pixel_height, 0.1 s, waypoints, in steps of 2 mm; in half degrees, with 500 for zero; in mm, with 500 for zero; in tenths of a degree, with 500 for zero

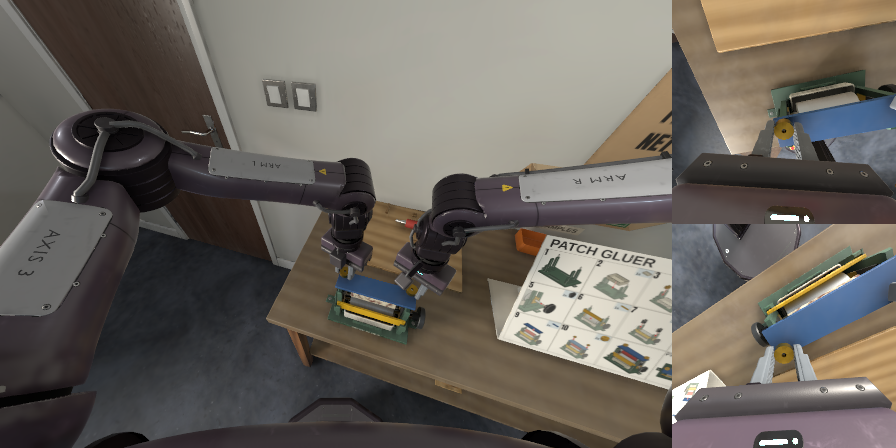R 185 505 260, 1 100 0, -74 0 67, 27. L 23 505 311, 0 100 0, 82 0 -57, 27. Base. Camera 1451, 0 73 69, 100 0 0

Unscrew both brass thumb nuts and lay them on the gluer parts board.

R411288473500499500510 L344270472500499500509 B500500500
